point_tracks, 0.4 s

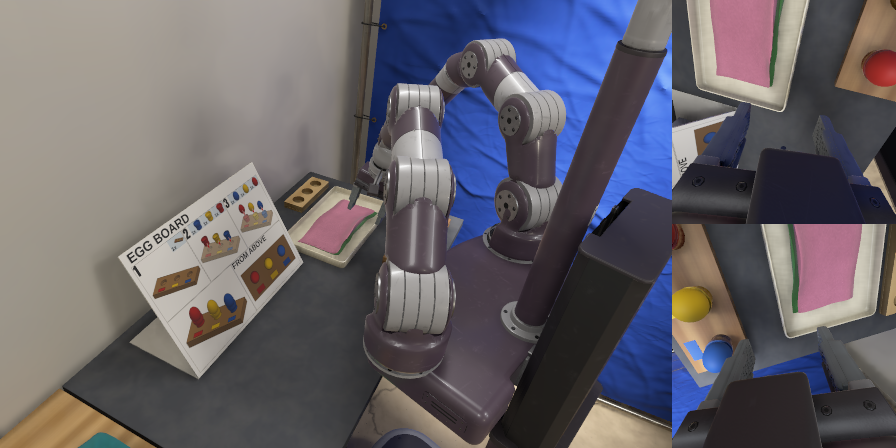R 168 -128 1385, -24 73 65, -85 -48 22, 70. L 76 -33 1238, -25 71 65, 85 48 -20, 70. Base. Camera 864, 5 -80 -59
0: (408.3, 142.9, 1.308)
1: (408.1, 185.2, 1.376)
2: (380.3, 170.8, 1.395)
10: (379.6, 173.2, 1.160)
11: (380.5, 218.6, 1.229)
12: (349.8, 201.6, 1.248)
base: (0.000, 0.000, 0.000)

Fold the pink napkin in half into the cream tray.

0: (409.3, 141.7, 1.306)
1: (409.1, 184.2, 1.373)
2: (381.2, 169.7, 1.393)
10: (380.2, 171.6, 1.157)
11: (381.3, 217.3, 1.226)
12: (350.4, 200.5, 1.245)
